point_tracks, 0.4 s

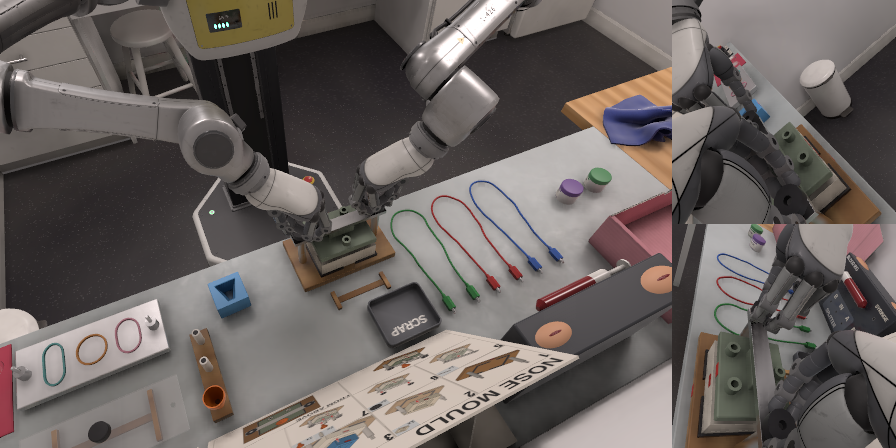R -62 10 738, -2 59 80, 99 11 -5, 21, tips 15 31 134, 25 68 135, 7 69 136, -11 45 63. L 75 -39 775, 0 58 81, 95 -24 18, 21, tips 15 -31 134, 26 -69 135, 7 -69 135, -11 -45 63. Base. Camera 716, 1 -59 -81
0: (295.4, 181.6, 0.641)
1: (286.9, 227.4, 0.739)
2: (310.8, 230.1, 0.737)
3: (0.015, 0.031, 0.134)
4: (0.025, 0.068, 0.135)
5: (0.007, 0.069, 0.136)
6: (-0.011, 0.045, 0.063)
10: (383.0, 153.3, 0.678)
11: (387.4, 198.5, 0.779)
12: (365.8, 203.9, 0.771)
13: (0.015, -0.031, 0.134)
14: (0.026, -0.069, 0.135)
15: (0.007, -0.069, 0.135)
16: (-0.011, -0.045, 0.063)
base: (0.000, 0.000, 0.000)

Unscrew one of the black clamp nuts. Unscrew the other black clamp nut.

0: (294.5, 182.3, 0.639)
1: (291.5, 231.9, 0.732)
2: (305.9, 226.7, 0.739)
3: (0.016, 0.046, 0.130)
4: (0.024, 0.060, 0.133)
5: (0.006, 0.060, 0.133)
6: (-0.011, 0.046, 0.060)
10: (383.8, 152.6, 0.678)
11: (381.2, 196.3, 0.781)
12: (372.1, 205.1, 0.769)
13: (0.016, -0.045, 0.130)
14: (0.025, -0.062, 0.133)
15: (0.007, -0.063, 0.133)
16: (-0.011, -0.046, 0.060)
